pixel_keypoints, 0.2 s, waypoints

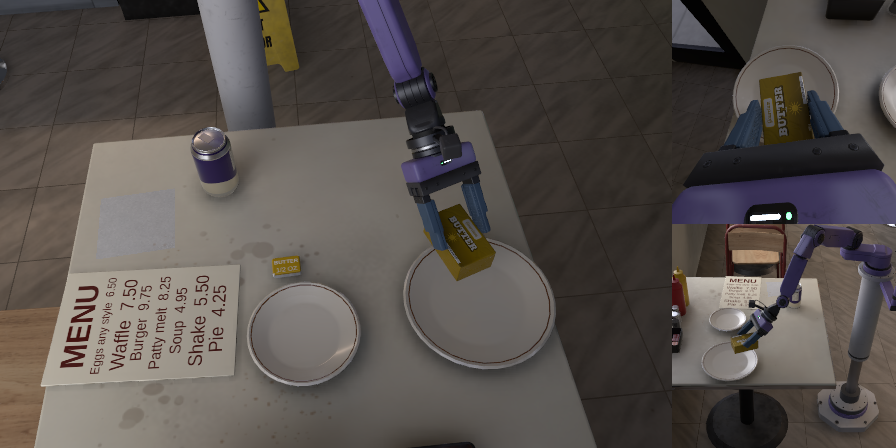R 180 12 873, 32 93 15, -91 35 -23, 61. Camera 831, -2 -59 -81

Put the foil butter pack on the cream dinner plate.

R617429486664533485618562486
